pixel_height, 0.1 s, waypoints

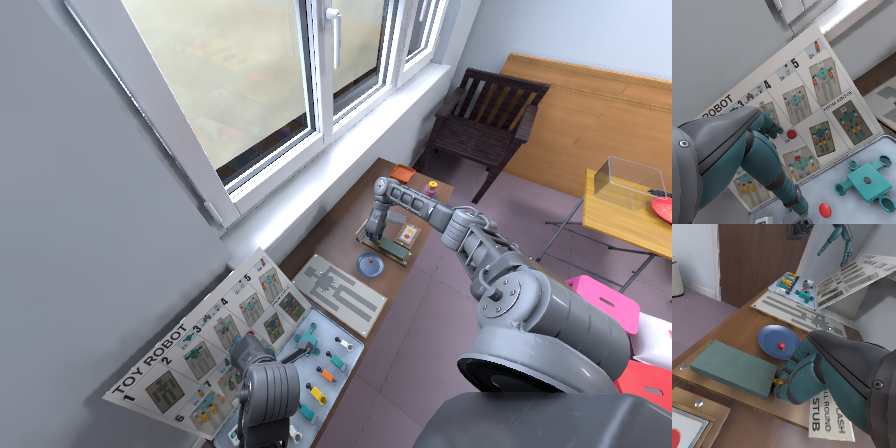R 173 782 498, 17 98 -13, -62 1 -79, 2, tips 14 35 125, 16 59 126, 7 44 66, -10 42 58. L -178 633 71, 0 100 0, 82 0 -57, 96, tips 15 12 123, 21 -106 124, 4 -106 125, -13 -107 122. Base. Camera 812, 0 80 60, 100 0 0

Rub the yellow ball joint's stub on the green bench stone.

R378239030501500501498t501506499i501494499m500500500r500500501 L262354179 B500500500
